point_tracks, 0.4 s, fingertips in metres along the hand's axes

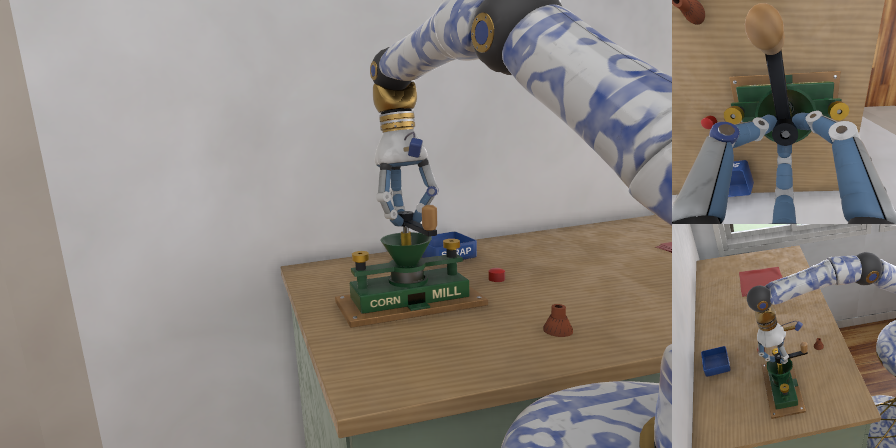R 122 -13 896, 11 99 11, -93 6 37, 21, tips 0 -18 146, 18 9 146, -15 10 145. Base. Camera 369, -8 -97 -23
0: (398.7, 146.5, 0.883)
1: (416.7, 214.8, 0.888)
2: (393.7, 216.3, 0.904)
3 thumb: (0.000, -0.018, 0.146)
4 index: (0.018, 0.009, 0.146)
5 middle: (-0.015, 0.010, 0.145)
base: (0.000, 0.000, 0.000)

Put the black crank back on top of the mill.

0: (398.9, 154.0, 0.886)
1: (412.9, 222.2, 0.894)
2: (398.1, 223.2, 0.904)
3 thumb: (0.001, 0.003, 0.134)
4 index: (-0.009, -0.006, 0.127)
5 middle: (0.005, -0.004, 0.134)
